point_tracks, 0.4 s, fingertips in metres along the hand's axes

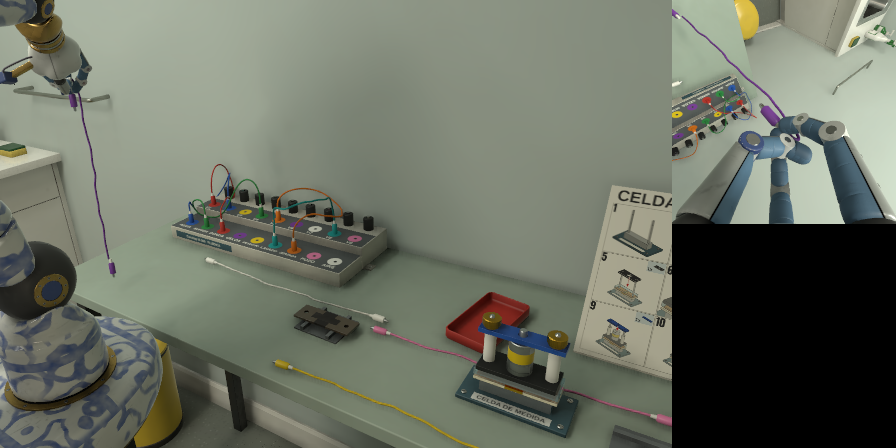R -525 -269 1082, -19 32 93, -23 -93 27, 8, tips 0 21 117, 7 -2 141, -8 -3 141. Base. Camera 626, -5 -91 -41
0: (51.3, 49.5, 0.970)
1: (69.7, 93.1, 1.078)
2: (68.3, 80.6, 1.085)
3 thumb: (0.000, 0.021, 0.117)
4 index: (0.007, -0.002, 0.141)
5 middle: (-0.008, -0.003, 0.141)
base: (0.000, 0.000, 0.000)

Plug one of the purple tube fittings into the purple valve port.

0: (81.2, 71.9, 1.033)
1: (95.5, 110.7, 1.141)
2: (94.0, 98.6, 1.148)
3 thumb: (0.000, 0.022, 0.117)
4 index: (-0.008, -0.004, 0.132)
5 middle: (0.007, -0.003, 0.133)
